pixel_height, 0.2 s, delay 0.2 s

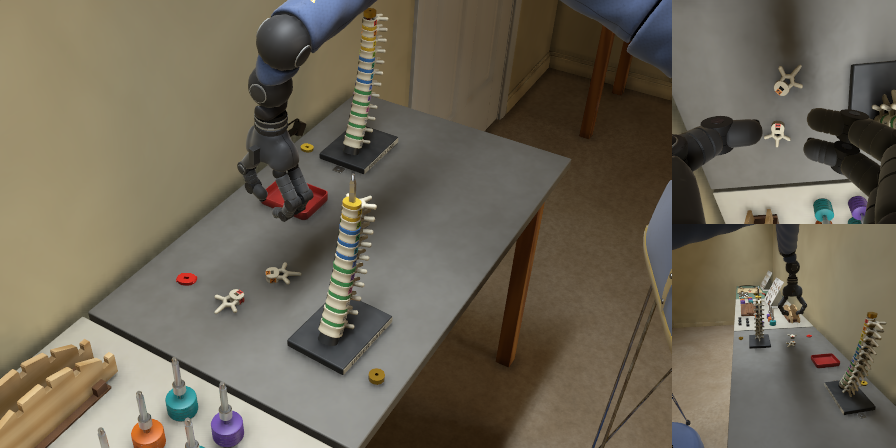R -119 987 1296, -3 100 2, 72 4 -69, 38, tips 0 -31 159, 15 29 160, -15 30 160. Base. Camera 1183, 0 62 78, 100 0 0

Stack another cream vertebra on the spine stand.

R270235113498566499501t500500500i500500500m500500500 B500500500
